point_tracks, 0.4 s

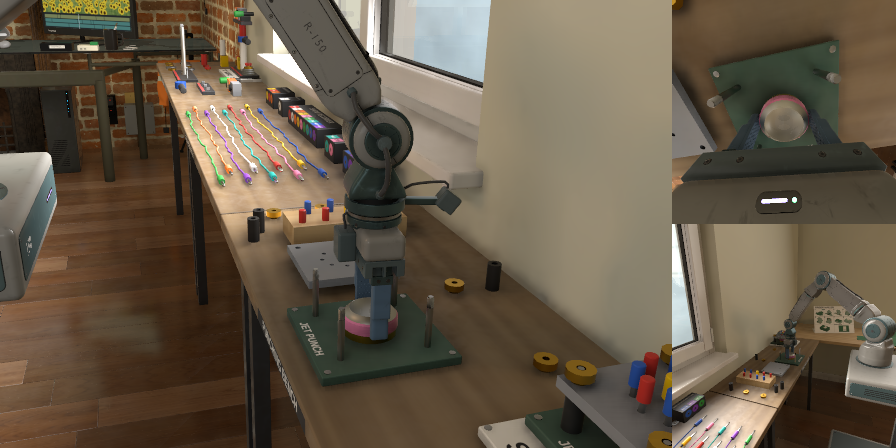R 43 109 823, -1 94 35, 19 34 -92, 70. Base. Camera 428, 2 -94 -35
0: (372.9, 220.3, 0.782)
1: (361.5, 295.9, 0.865)
2: (379.0, 330.2, 0.782)
base: (0.000, 0.000, 0.000)

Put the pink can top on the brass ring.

0: (372.8, 220.0, 0.783)
1: (363.3, 296.0, 0.865)
2: (376.7, 329.4, 0.784)
